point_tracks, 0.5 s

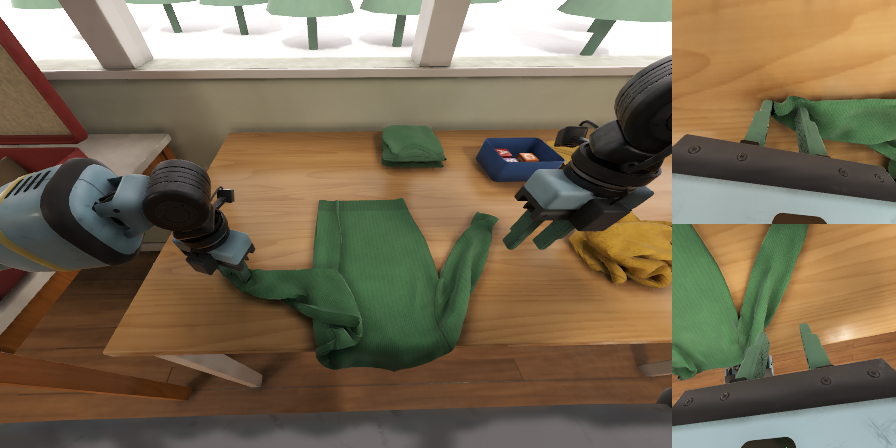R 307 26 358, -1 65 76, 100 0 1, 40. L -202 97 450, 0 65 76, 96 21 -18, 31. Base. Head -1 50. Camera 422, 0 -65 -76
0: (592.6, 179.5, 0.267)
1: (508.2, 239.5, 0.358)
2: (545.2, 239.4, 0.359)
10: (208.6, 235.6, 0.358)
11: (245.6, 274.8, 0.445)
12: (223.1, 268.4, 0.454)
base: (0.000, 0.000, 0.000)
head: (-0.024, 0.866)

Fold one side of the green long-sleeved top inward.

0: (592.4, 179.4, 0.268)
1: (508.0, 239.5, 0.358)
2: (545.1, 239.4, 0.359)
10: (208.7, 236.3, 0.361)
11: (242.6, 274.7, 0.449)
12: (225.9, 269.9, 0.456)
